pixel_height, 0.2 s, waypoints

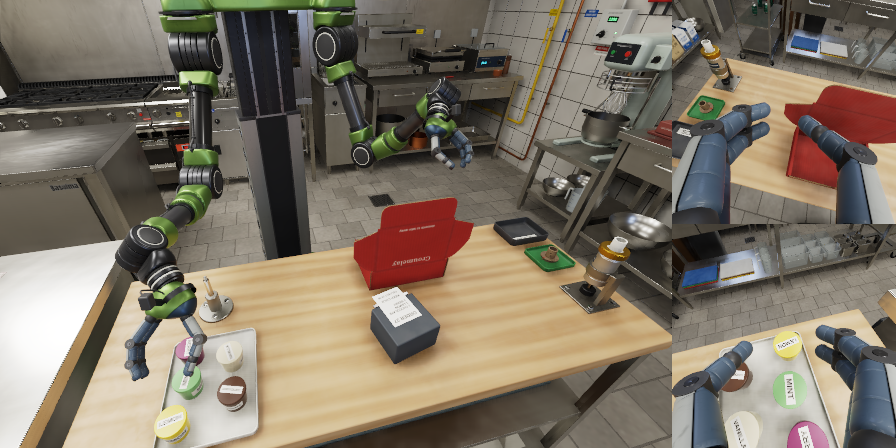R -315 530 299, 4 60 -80, -100 0 -5, 67, tips 0 -43 146, 12 41 146, -12 41 146. L 325 354 778, 32 58 -75, -92 0 -39, 30, tips 0 24 146, 12 -23 146, -12 -23 146. Base. Camera 672, -1 58 81, 100 1 0

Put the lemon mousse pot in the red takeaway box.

R166370133500500500499t500500499i500500500m500500500 L456164309500500500501t500500500i500500501m500500501 B500500500
